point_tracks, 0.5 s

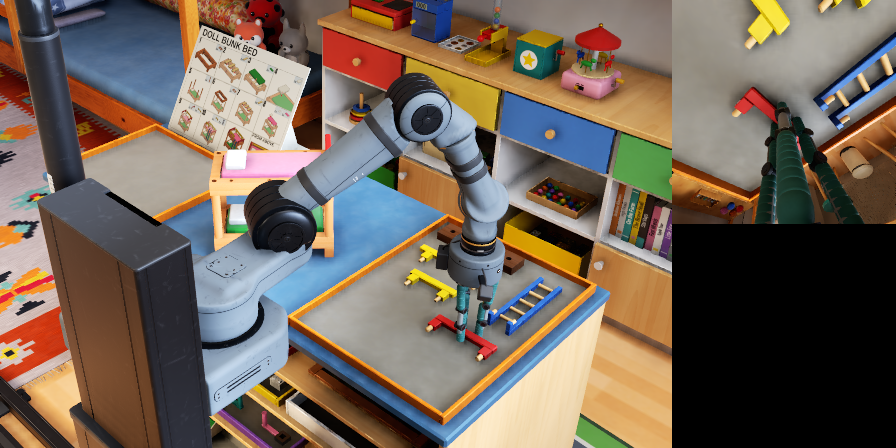R 255 205 1657, -1 83 56, 69 -40 60, 27. Base. Camera 1106, 1 -83 -55
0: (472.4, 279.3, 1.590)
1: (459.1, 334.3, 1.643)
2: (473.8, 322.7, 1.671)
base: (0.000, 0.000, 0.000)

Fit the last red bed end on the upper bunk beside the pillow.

0: (448.5, 250.7, 1.583)
1: (441.1, 306.0, 1.638)
2: (453.7, 296.7, 1.660)
